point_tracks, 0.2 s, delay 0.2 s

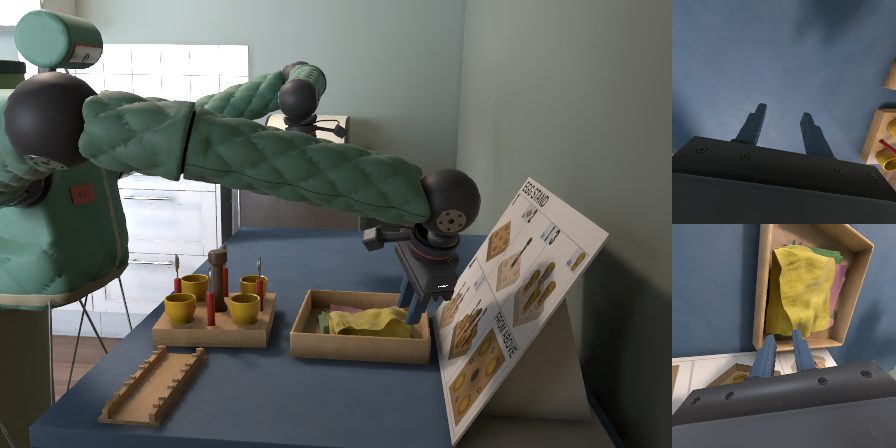R 112 129 978, -16 76 63, -28 -65 71, 24. L -63 -65 1424, 9 98 20, -21 22 -95, 49. Base. Camera 419, 2 -98 -22
0: (428.5, 249.7, 0.903)
1: (413.6, 318.4, 0.962)
2: (403.3, 297.2, 0.994)
10: (301.4, 139.4, 1.400)
11: (302.7, 196.4, 1.391)
12: (310.6, 191.0, 1.457)
base: (0.000, 0.000, 0.000)

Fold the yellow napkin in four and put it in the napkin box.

0: (429.2, 252.4, 0.909)
1: (413.0, 320.9, 0.968)
2: (401.1, 298.2, 1.000)
10: (301.5, 139.5, 1.400)
11: (302.8, 196.4, 1.391)
12: (310.7, 191.1, 1.457)
